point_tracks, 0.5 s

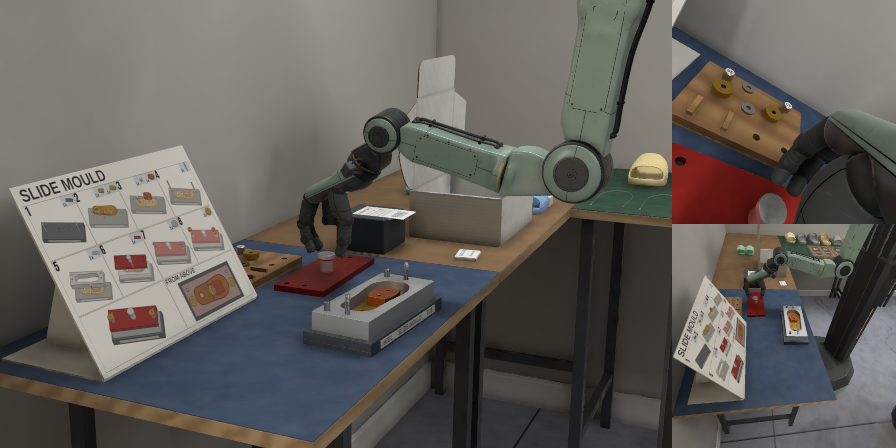R -17 41 1852, -1 97 25, -77 -16 62, 43, tips 20 25 149, 31 88 150, 9 87 150, -14 48 80. Base. Camera 545, 0 -97 -24
0: (326.5, 182.5, 1.823)
1: (339.1, 247.3, 1.833)
2: (313.6, 241.4, 1.872)
3: (0.020, 0.025, 0.149)
4: (0.031, 0.088, 0.150)
5: (0.009, 0.087, 0.150)
6: (-0.014, 0.048, 0.080)
base: (0.000, 0.000, 0.000)

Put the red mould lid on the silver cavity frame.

0: (326.6, 188.6, 1.825)
1: (338.5, 253.5, 1.835)
2: (312.8, 247.0, 1.874)
5: (0.009, 0.088, 0.149)
6: (-0.014, 0.048, 0.079)
